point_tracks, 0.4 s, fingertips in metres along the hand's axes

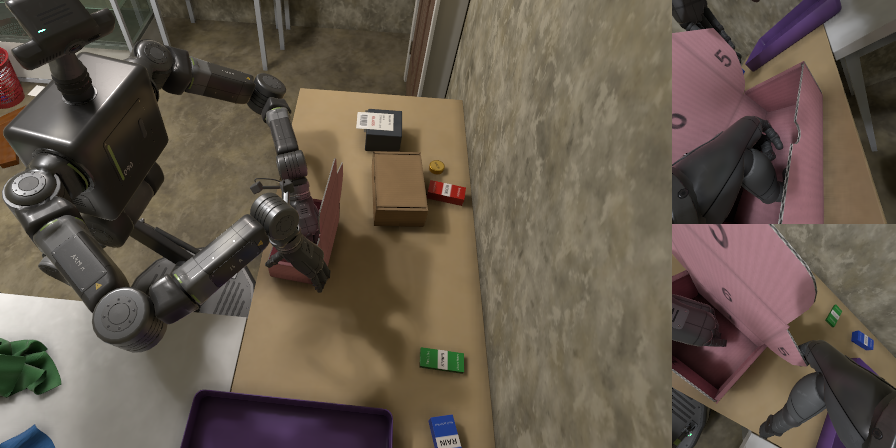R -93 105 1042, -39 53 76, 92 28 28, 96, tips 15 -12 123, 21 105 124, 4 106 126, -12 107 122, -28 104 102. L -89 55 1259, 1 64 77, -34 -72 60, 19, tips 18 -22 106, 17 -68 108, 6 -44 75, -10 -40 66, -21 -39 59. Base. Camera 1053, 1 -59 -81
0: (312.7, 243.2, 0.951)
1: (269.5, 262.8, 1.026)
2: (317.9, 275.7, 1.058)
3 thumb: (0.015, -0.012, 0.123)
4 index: (0.021, 0.105, 0.124)
5 middle: (0.004, 0.106, 0.126)
6 ring: (-0.012, 0.107, 0.122)
7 little: (-0.028, 0.104, 0.102)
10: (299.3, 214.5, 1.166)
11: (300.4, 237.8, 1.270)
12: (304.6, 248.4, 1.247)
13 thumb: (0.018, -0.022, 0.106)
14 index: (0.017, -0.068, 0.108)
15 middle: (0.006, -0.044, 0.075)
16 ring: (-0.010, -0.040, 0.066)
17 little: (-0.021, -0.039, 0.059)
base: (0.000, 0.000, 0.000)

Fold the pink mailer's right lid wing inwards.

0: (279.8, 235.8, 0.976)
1: (246.7, 258.3, 1.061)
2: (295.9, 268.3, 1.080)
3 thumb: (0.015, -0.013, 0.123)
4 index: (0.021, 0.106, 0.124)
7 little: (-0.029, 0.105, 0.102)
10: (298.8, 216.8, 1.180)
11: (299.5, 238.8, 1.286)
12: (304.3, 251.1, 1.259)
13 thumb: (0.018, -0.015, 0.106)
14 index: (0.017, -0.068, 0.109)
17 little: (-0.021, -0.039, 0.060)
